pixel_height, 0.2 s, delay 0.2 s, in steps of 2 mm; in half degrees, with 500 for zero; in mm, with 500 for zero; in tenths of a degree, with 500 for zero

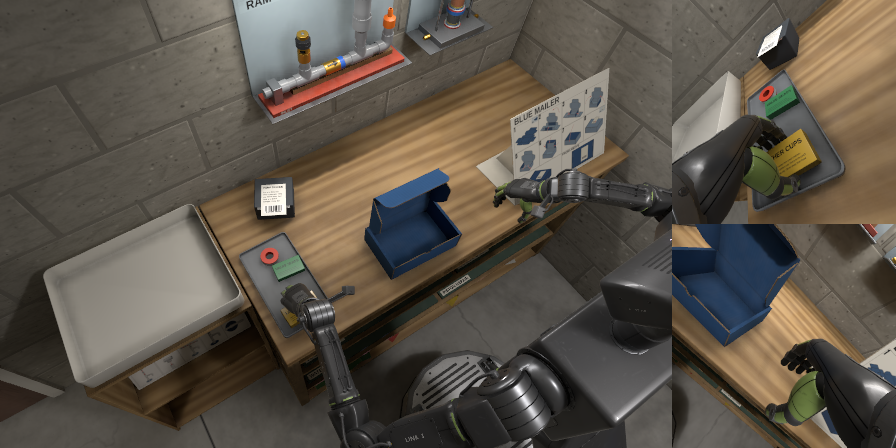R 501 1070 685, 3 100 -4, -67 5 74, 62, tips 15 8 124, 21 85 125, 4 85 125, -13 86 122, -27 88 109. L -83 1184 438, 1 100 -1, 57 -1 -82, 56, tips 15 -14 124, 21 -85 126, 4 -86 126, -13 -86 122, -26 -84 110. Base. Camera 1990, 0 86 51, 100 0 0

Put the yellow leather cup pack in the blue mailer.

R508210460500500500500t500500500i500500500m500500500r500500500l500500500 L303306403500500500484t500496500i500502500m500502500r500503500l499501498 B500500500
